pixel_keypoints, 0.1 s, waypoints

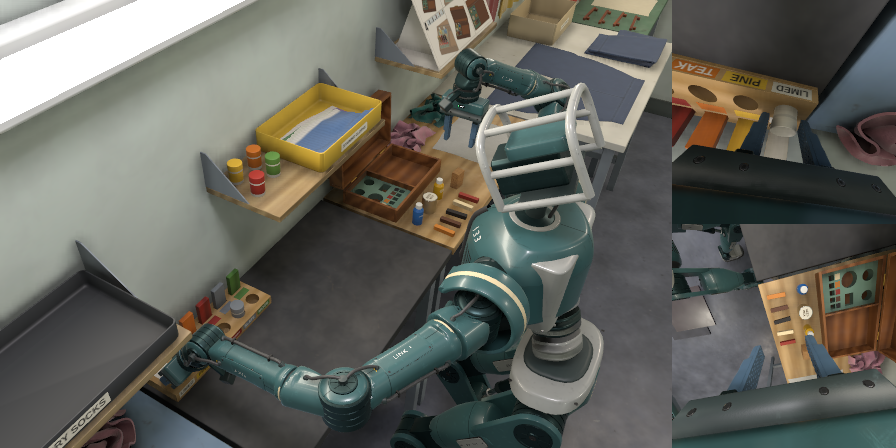R 322 -223 1622, 0 76 65, -85 -34 40, 58. L -349 318 1338, -49 43 76, -52 55 -65, 41. Base. Camera 1958, 0 -76 -65

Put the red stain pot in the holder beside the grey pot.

R628310500 L361689482332729481354697484 B500500500
